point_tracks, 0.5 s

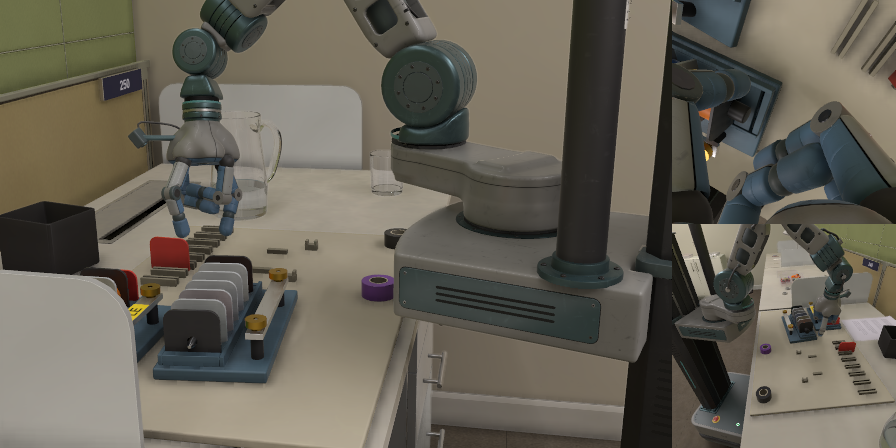R -200 3 1266, 2 100 1, 51 -2 86, 80, tips 0 -50 157, -17 0 123, 0 50 158, 23 0 94. Base. Camera 480, -1 -96 -29
0: (201.9, 146.3, 1.266)
1: (181.9, 225.5, 1.223)
2: (224.3, 224.3, 1.309)
3: (0.000, -0.050, 0.157)
4: (-0.017, 0.000, 0.123)
5: (0.000, 0.050, 0.158)
6: (0.023, 0.000, 0.094)
base: (0.000, 0.000, 0.000)

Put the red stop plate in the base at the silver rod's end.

0: (183.9, 140.8, 1.288)
1: (188.3, 221.0, 1.254)
2: (186.9, 214.2, 1.352)
3: (0.000, -0.050, 0.156)
4: (-0.025, 0.000, 0.110)
6: (0.023, 0.000, 0.098)
